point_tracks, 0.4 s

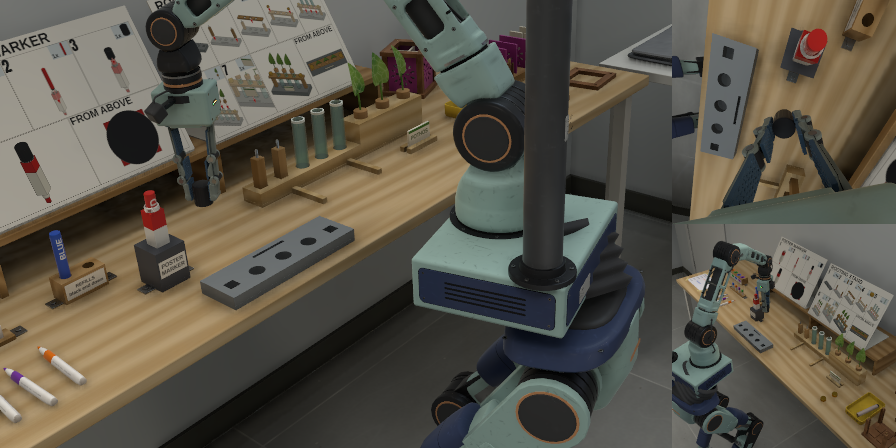R -229 -64 1572, 9 88 47, -98 -1 21, 30. Base. Camera 1572, -8 -88 -47
0: (188.9, 120.0, 1.516)
1: (214.5, 185.6, 1.567)
2: (186.6, 185.5, 1.577)
base: (0.000, 0.000, 0.000)

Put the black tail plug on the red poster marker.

0: (163.0, 87.8, 1.462)
1: (188.6, 155.5, 1.517)
2: (164.7, 158.3, 1.517)
